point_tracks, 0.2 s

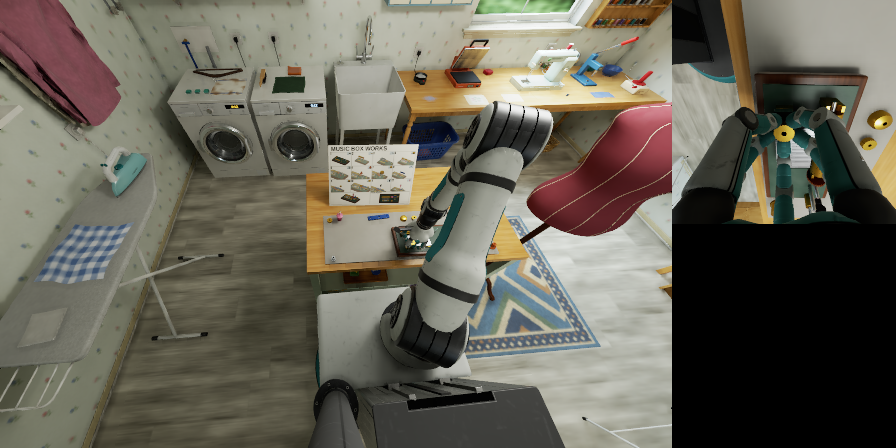R 335 80 981, -1 54 84, 76 -55 35, 20, tips 0 -18 146, 17 -6 146, 11 15 146, -11 15 146, -16 -7 146. Base. Camera 941, 1 -54 -84
0: (420.5, 226.8, 0.880)
1: (408.6, 243.9, 0.974)
2: (414.5, 238.6, 0.988)
3: (0.000, -0.018, 0.146)
4: (0.017, -0.006, 0.146)
5: (0.011, 0.015, 0.146)
6: (-0.011, 0.015, 0.146)
7: (-0.016, -0.007, 0.146)
base: (0.000, 0.000, 0.000)

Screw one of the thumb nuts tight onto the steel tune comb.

0: (420.2, 226.8, 0.881)
1: (408.7, 241.6, 0.981)
2: (414.0, 240.4, 0.985)
3: (0.000, -0.011, 0.143)
4: (0.010, -0.004, 0.142)
5: (0.007, 0.011, 0.143)
6: (-0.005, 0.009, 0.143)
7: (-0.009, -0.005, 0.143)
